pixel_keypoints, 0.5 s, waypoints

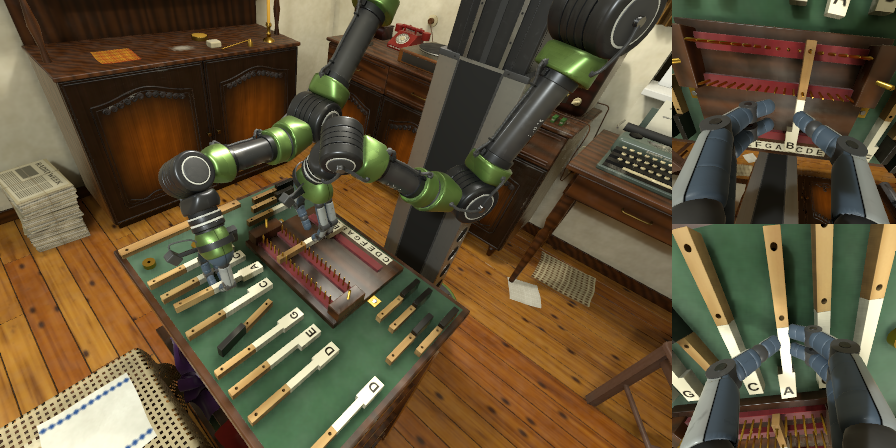R -238 120 723, -11 74 66, -65 -55 52, 6, tips 0 -11 143, 12 11 146, -12 11 146. L -50 9 763, -4 77 64, -71 -47 52, 20, tips 0 19 146, 12 -18 147, -12 -18 147. Base. Camera 1397, 11 -74 -66

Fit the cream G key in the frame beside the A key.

R410472478415545482410536478t500526485i500478489m500478489 L473489341467554360482572355t500501500i500500500m500500500 B500500500
